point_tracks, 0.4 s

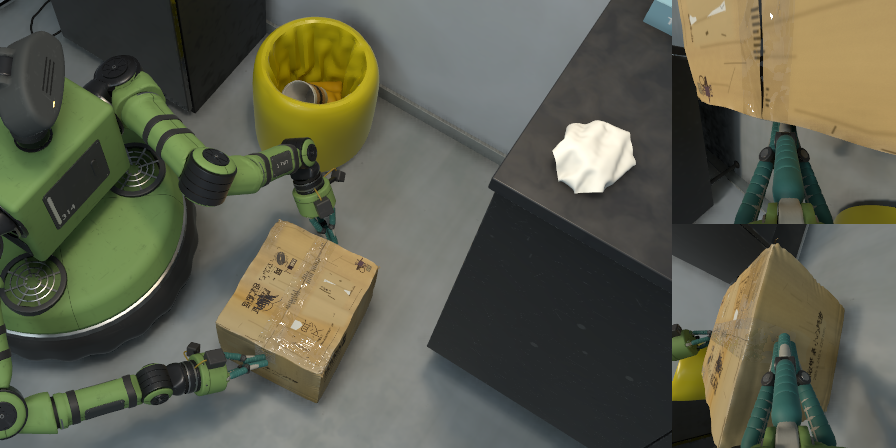R -155 284 1838, 85 -11 51, 18 98 -10, 2. L -12 37 1965, 29 80 52, -95 19 25, 2. Camera 1954, 5 -45 -89
0: (205.8, 372.2, 1.777)
1: (258.9, 355.5, 1.839)
2: (260.8, 366.1, 1.837)
10: (313.0, 195.4, 1.903)
11: (325.0, 240.9, 1.968)
12: (334.5, 239.1, 1.963)

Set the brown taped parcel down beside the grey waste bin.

0: (213.1, 347.2, 1.724)
1: (267.4, 329.9, 1.785)
2: (269.4, 339.8, 1.784)
10: (318.0, 176.7, 1.841)
11: (329.2, 225.7, 1.902)
12: (338.3, 224.1, 1.897)
